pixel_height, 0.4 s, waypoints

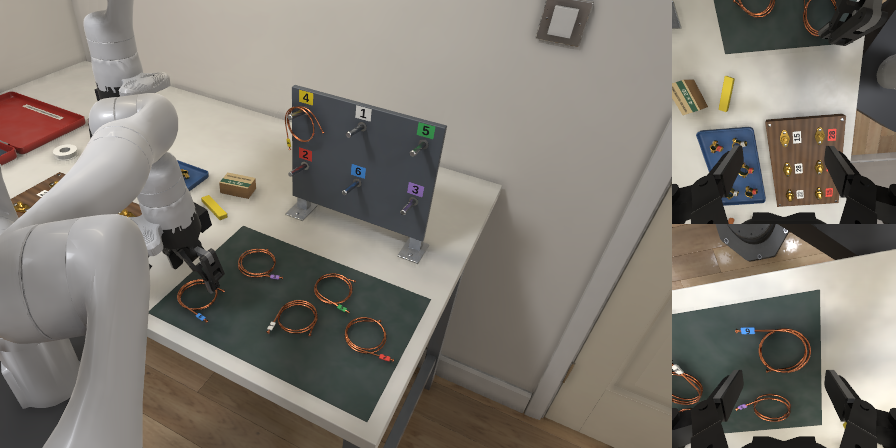R -214 628 639, 10 99 13, -80 0 60, 85. L -337 500 805, 0 100 -1, -53 -1 -85, 85. Camera 687, 3 62 78, 100 -5 0

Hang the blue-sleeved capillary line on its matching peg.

R196287024500500500500 L136155187500501499500
